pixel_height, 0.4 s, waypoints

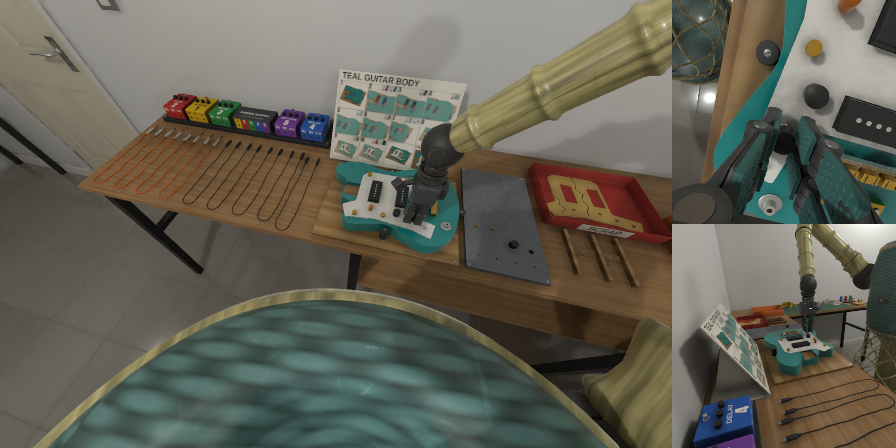R 219 540 408, 0 100 0, 25 0 97, 17. Base. Head 7 55. Camera 636, 0 82 57, 100 0 0

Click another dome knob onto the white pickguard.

R411216085500500500492 B500500500 E500500
